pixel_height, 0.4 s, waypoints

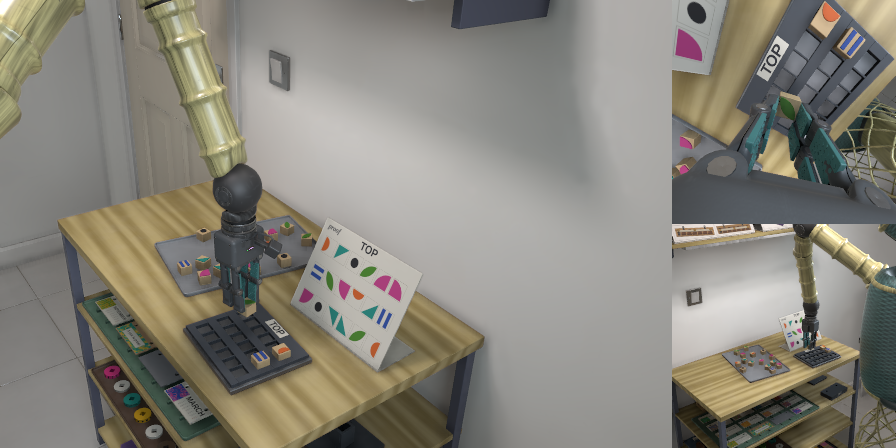R -151 737 1061, 0 100 1, -63 1 -78, 25. Base. Camera 825, 2 47 88, 100 -4 0

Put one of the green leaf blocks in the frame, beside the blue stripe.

R246320080499530500490 B500500500
